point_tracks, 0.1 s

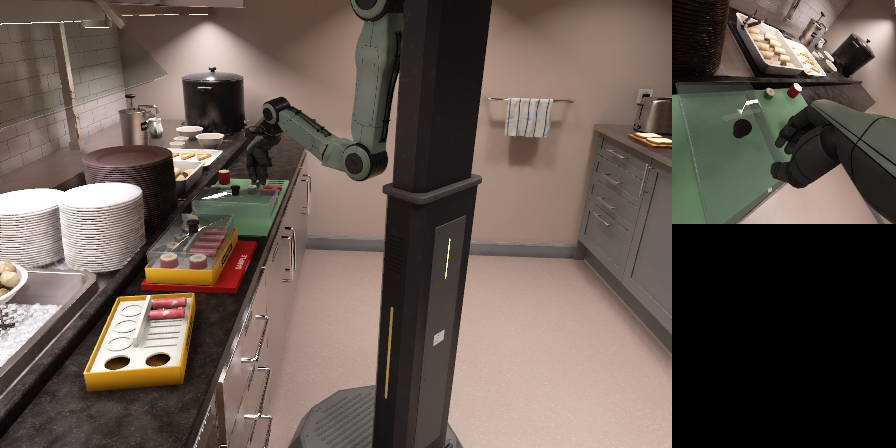R -251 -151 1744, 2 95 32, -52 -27 81, 24, tips 20 34 149, 31 78 150, 8 78 150, -13 49 79. Base. Camera 1510, 2 -93 -37
0: (256.4, 141.2, 1.705)
1: (261.8, 178.7, 1.726)
2: (256.3, 176.1, 1.762)
3: (0.020, 0.034, 0.149)
4: (0.031, 0.078, 0.150)
5: (0.008, 0.078, 0.150)
6: (-0.013, 0.049, 0.079)
base: (0.000, 0.000, 0.000)

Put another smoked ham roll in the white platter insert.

0: (261.8, 140.6, 1.767)
1: (265.1, 177.0, 1.789)
2: (262.5, 173.8, 1.829)
5: (0.008, 0.077, 0.150)
